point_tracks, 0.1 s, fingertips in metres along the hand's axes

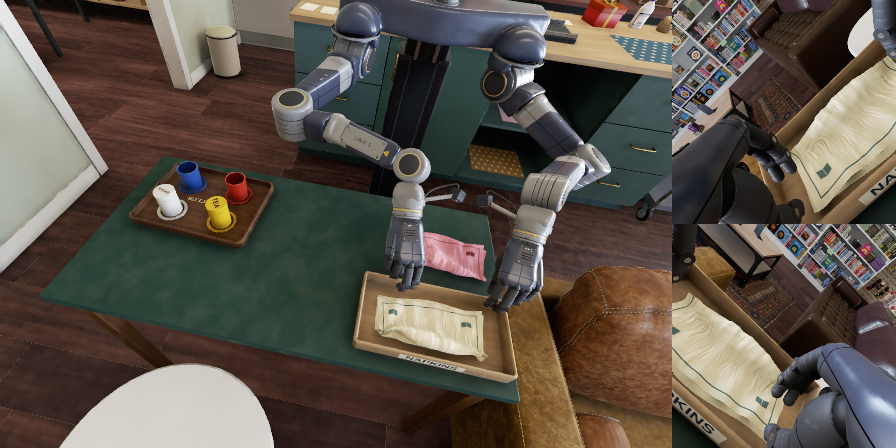R 145 116 678, -11 75 65, -1 66 -75, 25, tips 15 27 124, 24 66 125, 6 67 125, -10 40 66, -22 39 59. L 334 155 664, -10 75 65, 35 -59 73, 24, tips 15 -27 124, 24 -66 125, 6 -67 125, -10 -41 66, -22 -39 60. Base. Camera 670, 8 -64 -77
0: (417.1, 236.4, 0.599)
1: (400.1, 268.2, 0.694)
2: (403.2, 284.3, 0.661)
3 thumb: (0.015, 0.027, 0.124)
4 index: (0.024, 0.066, 0.125)
5 middle: (0.006, 0.067, 0.125)
6 ring: (-0.010, 0.040, 0.066)
7 little: (-0.022, 0.039, 0.059)
10: (518.8, 257.2, 0.586)
11: (491.2, 287.6, 0.680)
12: (491.5, 303.4, 0.648)
13 thumb: (0.015, -0.027, 0.124)
14 index: (0.024, -0.066, 0.125)
15 middle: (0.006, -0.067, 0.125)
16 ring: (-0.010, -0.041, 0.066)
17 little: (-0.022, -0.039, 0.060)
base: (0.000, 0.000, 0.000)

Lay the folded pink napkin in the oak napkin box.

0: (421.2, 223.0, 0.623)
1: (404.5, 251.6, 0.724)
2: (407.0, 267.3, 0.693)
4 index: (0.024, 0.067, 0.125)
6 ring: (-0.010, 0.040, 0.065)
10: (519.0, 243.1, 0.609)
11: (491.7, 269.8, 0.710)
12: (491.2, 285.2, 0.681)
14 index: (0.023, -0.066, 0.125)
16 ring: (-0.010, -0.040, 0.067)
17 little: (-0.021, -0.039, 0.060)
